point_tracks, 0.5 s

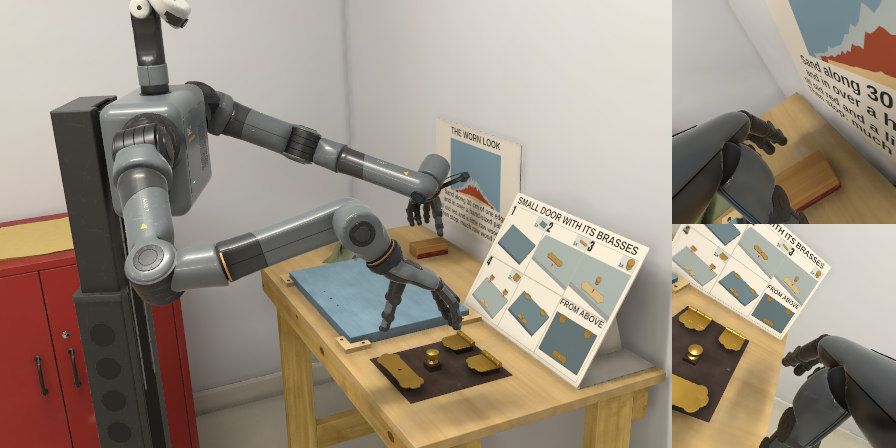R 145 171 1336, 5 94 33, 98 -11 17, 96, tips 17 -13 122, 29 106 123, 6 107 125, -18 107 121. L 266 4 2108, 18 91 37, 33 30 -90, 92, tips 17 8 123, 29 -101 125, 6 -102 125, -17 -101 121. Camera 803, -5 -94 -33
0: (415.4, 256.6, 1.297)
1: (384.9, 323.9, 1.326)
2: (447.7, 315.1, 1.346)
3: (0.017, -0.013, 0.122)
4: (0.029, 0.106, 0.123)
5: (0.006, 0.107, 0.125)
6: (-0.018, 0.107, 0.121)
10: (424.5, 184.6, 2.064)
11: (439.2, 230.7, 2.058)
12: (421.6, 218.5, 2.159)
13: (0.017, 0.008, 0.123)
14: (0.029, -0.101, 0.125)
15: (0.006, -0.102, 0.125)
16: (-0.017, -0.101, 0.121)

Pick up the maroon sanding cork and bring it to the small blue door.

0: (415.4, 256.6, 1.297)
1: (385.0, 324.0, 1.326)
2: (447.8, 315.1, 1.346)
10: (423.3, 187.5, 2.076)
11: (437.2, 232.8, 2.075)
12: (421.0, 221.6, 2.166)
13: (0.017, 0.000, 0.123)
14: (0.028, -0.094, 0.125)
15: (0.006, -0.096, 0.125)
16: (-0.016, -0.095, 0.121)
